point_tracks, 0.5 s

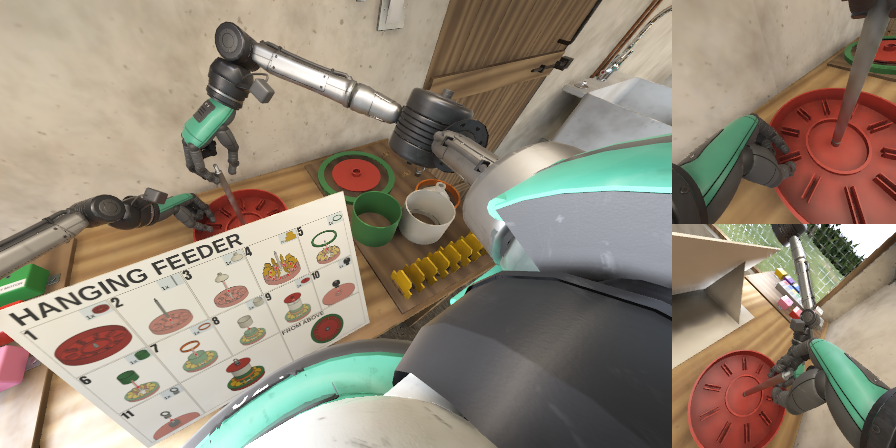R -237 -107 472, -5 62 78, -78 47 -41, 22, tips 15 29 124, 24 65 125, 6 65 125, -10 40 66, -21 39 59. L -337 -1 603, 39 55 74, 4 79 -61, 5, tips 15 -32 124, 15 -61 125, 6 -44 75, -10 -40 66, -22 -39 60. Base. Head -31 50. Camera 518, 3 -60 -80
0: (196.7, 114.5, 0.378)
1: (231.3, 168.0, 0.480)
2: (211.6, 175.4, 0.463)
3: (0.015, 0.029, 0.124)
4: (0.024, 0.065, 0.125)
5: (0.006, 0.065, 0.125)
6: (-0.010, 0.040, 0.066)
7: (-0.021, 0.039, 0.059)
10: (166.6, 193.5, 0.515)
11: (207.5, 226.3, 0.596)
12: (210.4, 218.8, 0.611)
13: (0.015, -0.032, 0.124)
14: (0.015, -0.061, 0.125)
15: (0.006, -0.044, 0.075)
16: (-0.010, -0.040, 0.066)
17: (-0.022, -0.039, 0.060)
base: (0.000, 0.000, 0.000)
head: (-0.549, 0.878)

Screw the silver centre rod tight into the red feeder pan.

0: (195.9, 114.4, 0.379)
1: (228.5, 166.6, 0.484)
2: (213.4, 177.3, 0.461)
4: (0.024, 0.064, 0.125)
10: (166.6, 193.6, 0.515)
11: (207.5, 226.4, 0.596)
12: (210.3, 218.9, 0.611)
17: (-0.021, -0.039, 0.060)
